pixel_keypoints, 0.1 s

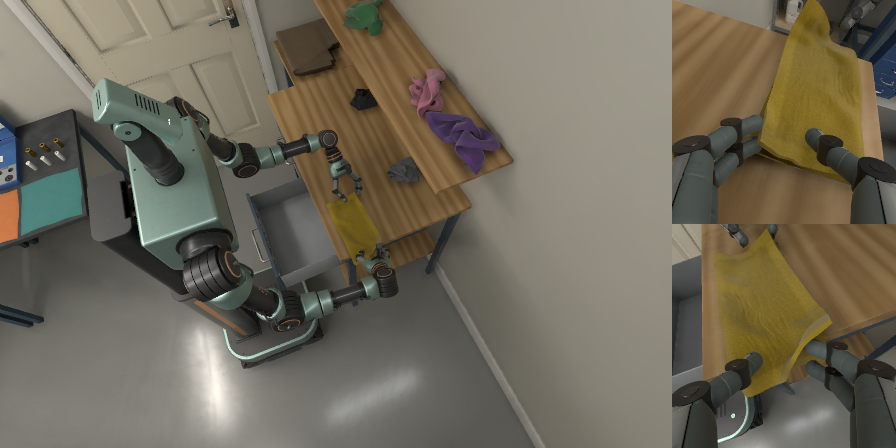R 126 101 1401, -12 -34 93, 99 -8 10, 40, tips 0 -29 145, 12 28 147, -12 28 147. L 58 -113 1508, 39 87 31, -82 48 -31, 40, tips 0 29 145, 12 -28 146, -12 -28 146. Base. Camera 2148, -6 -44 -90

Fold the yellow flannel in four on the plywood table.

R543566496525545496545543496i500500500m500501500 L501410502506458501520445504t500500500i500500500m500500500 B500500500
